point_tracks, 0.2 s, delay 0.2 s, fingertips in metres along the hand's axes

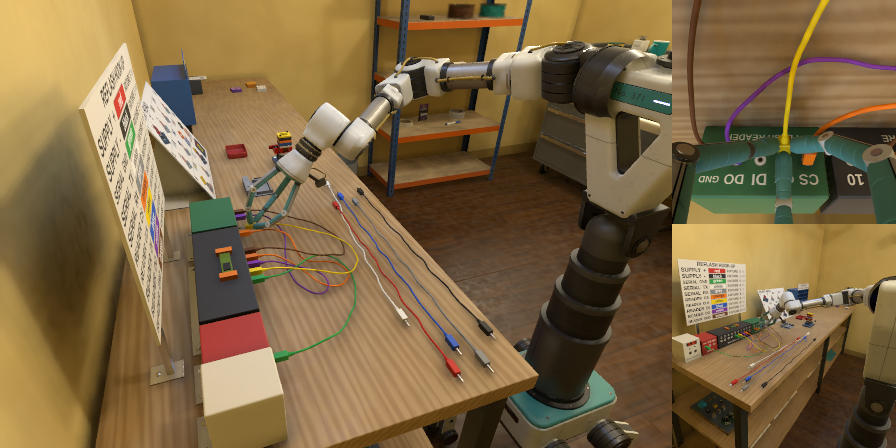R -198 -6 981, -62 76 20, -5 21 -98, 6, tips 0 -11 198, 10 6 199, -6 3 198. Base. Camera 567, 0 -85 -53
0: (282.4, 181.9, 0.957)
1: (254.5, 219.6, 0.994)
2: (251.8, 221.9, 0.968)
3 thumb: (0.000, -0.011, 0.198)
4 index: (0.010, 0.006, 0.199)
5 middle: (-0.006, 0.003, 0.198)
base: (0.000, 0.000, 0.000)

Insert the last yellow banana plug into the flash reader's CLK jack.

0: (279.2, 182.4, 0.954)
1: (251.2, 220.5, 0.988)
2: (249.0, 222.2, 0.969)
3 thumb: (0.001, -0.001, 0.195)
4 index: (0.000, -0.006, 0.193)
